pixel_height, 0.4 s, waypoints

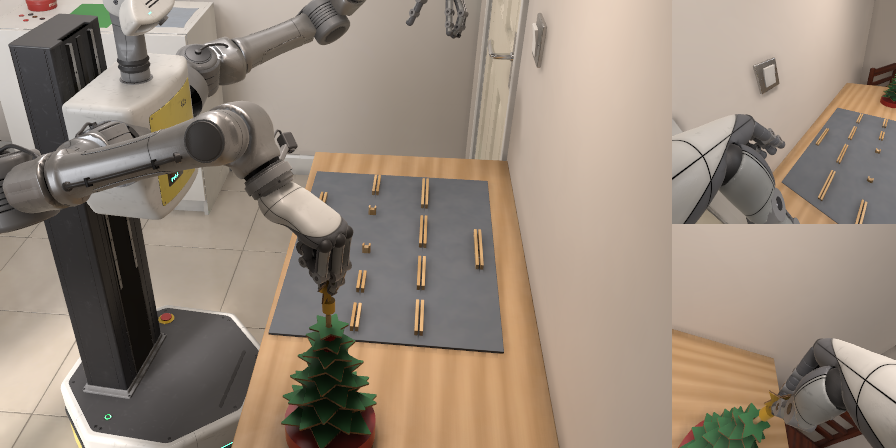R -16 603 766, 7 99 -10, 81 -11 -58, 0, tips 18 46 134, 18 58 135, 7 49 68, -11 47 60. L 214 543 1655, -28 90 -32, -74 0 67, 104, tips 9 10 133, 25 -112 135, 6 -113 135, -11 -113 131. Base. Camera 893, 0 55 83, 100 1 0

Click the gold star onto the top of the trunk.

R326285287t504531483i506470483m500500501r500500500 L429024350i500500500m500500500
